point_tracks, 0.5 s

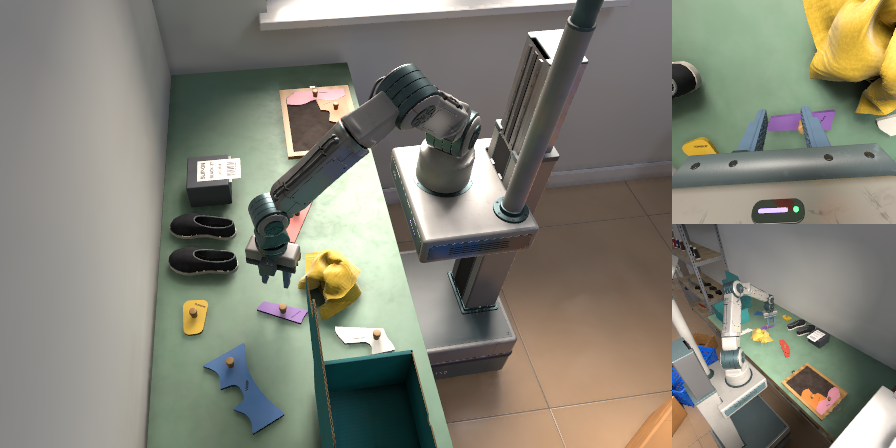R -137 128 1291, -2 65 76, 97 20 -15, 41. Base. Camera 1936, 1 -64 -77
0: (271.5, 246.2, 1.200)
1: (262.6, 275.9, 1.295)
2: (287.7, 281.6, 1.286)
base: (0.000, 0.000, 0.000)

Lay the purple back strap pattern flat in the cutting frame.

0: (277.0, 266.0, 1.166)
1: (267.4, 294.8, 1.262)
2: (293.8, 299.3, 1.255)
